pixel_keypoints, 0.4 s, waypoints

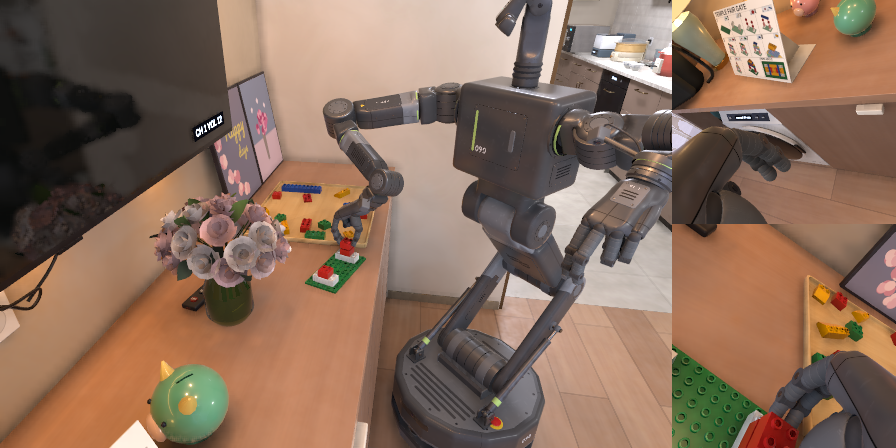R 32 48 1230, 0 88 47, -89 -21 40, 25, tips 16 26 124, 23 66 125, 6 66 125, -10 43 56, -22 42 51. L 394 63 652, 0 88 47, 84 -25 47, 77, tips 15 0 124, 24 -93 126, 6 -93 125, -10 -40 66, -21 -39 60. Base. Camera 692, 0 -88 -47

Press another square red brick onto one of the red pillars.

R510468499514526501505521497t503534486i499484495m500483493r500500500l501499501 L776453501770545502733574498t499501500i500499500m500500500r500500499l500500500 B500500501
